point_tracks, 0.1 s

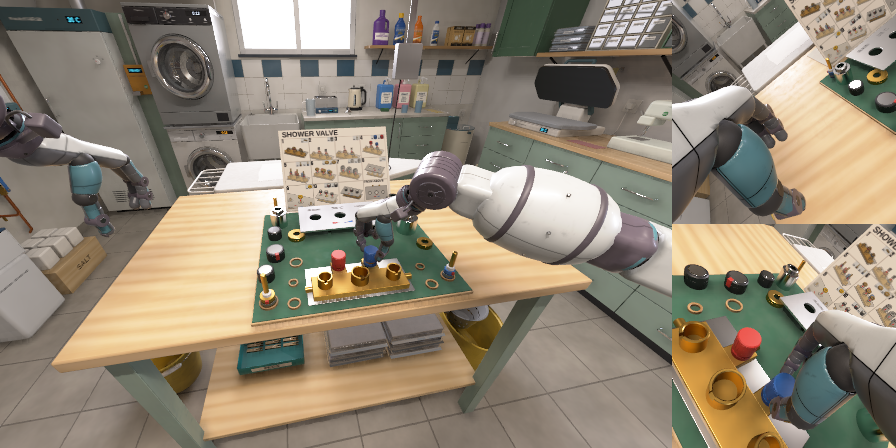R 91 67 639, -1 85 53, -64 -42 65, 15, tips 21 33 153, 24 83 154, 9 54 80. L -412 -23 485, 0 83 55, 0 55 -83, 75, tips 21 -11 154, 30 -105 155, 6 -106 154. Base. Head -10 33. Camera 481, 0 -84 -55
0: (375.0, 207.9, 0.575)
1: (375.5, 252.5, 0.628)
2: (365.6, 245.9, 0.650)
3: (0.021, 0.033, 0.153)
4: (0.024, 0.083, 0.154)
5: (0.009, 0.054, 0.080)
10: (89.4, 149.9, 0.419)
11: (104.2, 225.0, 0.446)
12: (139.2, 199.9, 0.524)
13: (0.021, -0.011, 0.154)
14: (0.030, -0.105, 0.155)
15: (0.006, -0.106, 0.154)
base: (0.000, 0.000, 0.000)
head: (-0.173, 0.577)

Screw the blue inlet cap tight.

0: (374.3, 207.3, 0.573)
1: (371.8, 250.9, 0.630)
2: (368.3, 246.0, 0.646)
3: (0.023, 0.044, 0.151)
4: (0.024, 0.073, 0.152)
5: (0.009, 0.056, 0.078)
10: (88.9, 149.9, 0.419)
11: (103.7, 225.2, 0.445)
12: (138.9, 199.9, 0.524)
13: (0.022, -0.010, 0.154)
14: (0.030, -0.106, 0.155)
head: (-0.173, 0.579)
